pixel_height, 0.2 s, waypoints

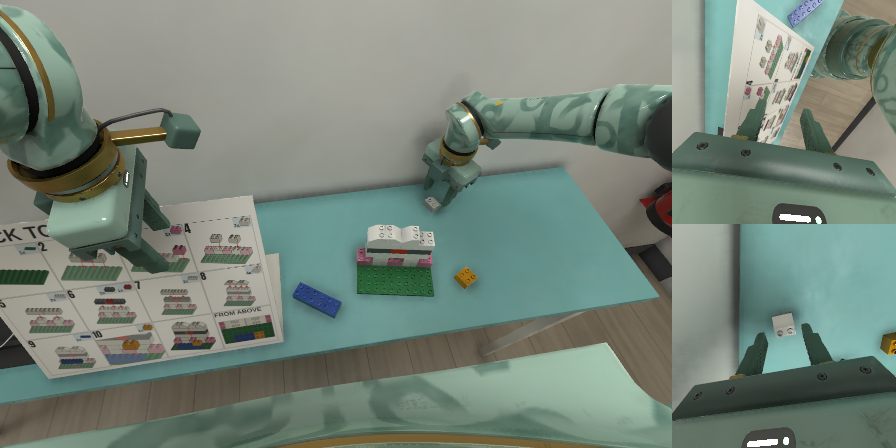R 238 569 451, -1 100 0, 56 0 -83, 48. L -211 317 178, 0 100 1, 26 1 -97, 48. Base. Head -9 57. Camera 621, 0 84 54, 100 0 0

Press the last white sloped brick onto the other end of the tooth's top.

R437192052500500500500 L155241304 B500500500
